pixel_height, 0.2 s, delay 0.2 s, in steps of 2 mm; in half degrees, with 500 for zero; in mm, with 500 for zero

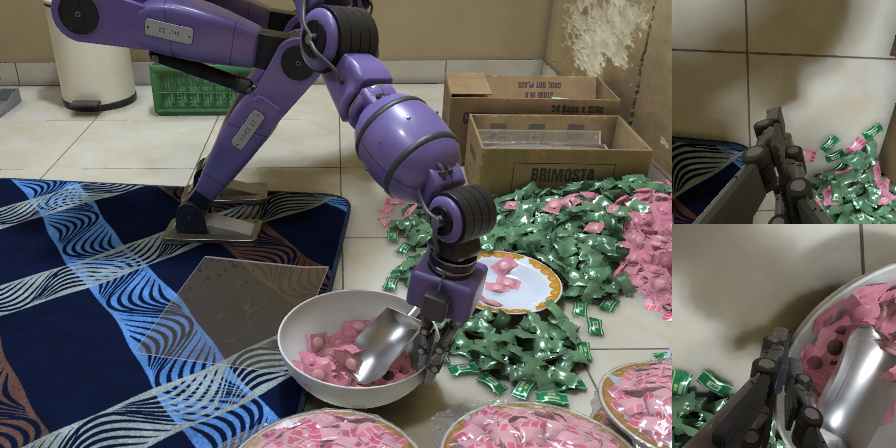R 138 652 806, -10 99 5, -90 -11 43, 4. L 60 529 1665, 9 100 2, 96 -9 26, 0. Camera 745, 0 47 88, 100 0 0

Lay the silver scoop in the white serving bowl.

R439338047501445509496 L360099108
